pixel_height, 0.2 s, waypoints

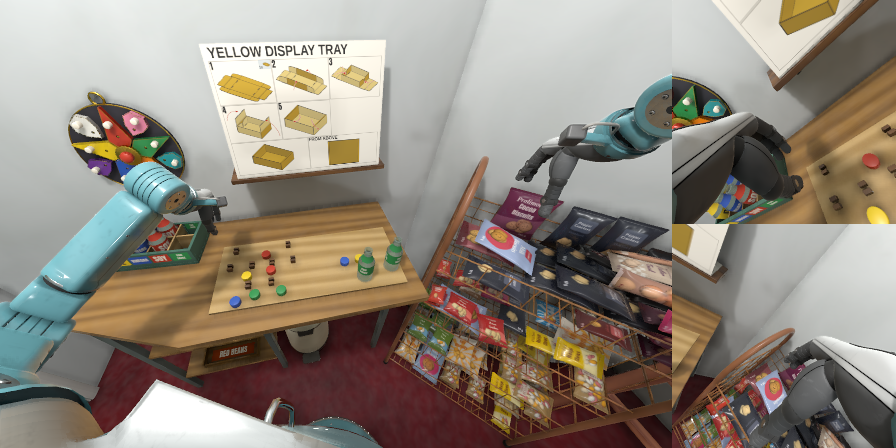R 382 257 354, 0 100 0, 26 0 96, 96, tips 15 -12 123, 21 106 124, 4 106 125. L -322 414 427, -1 100 3, 31 3 -95, 35, tips 14 -21 124, 21 -72 125, 4 -72 125. Base. Camera 595, 0 70 72, 100 0 0

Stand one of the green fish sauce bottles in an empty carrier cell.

R533191338 L234225181500510499500t500499500i500500500m500500500 B500500500
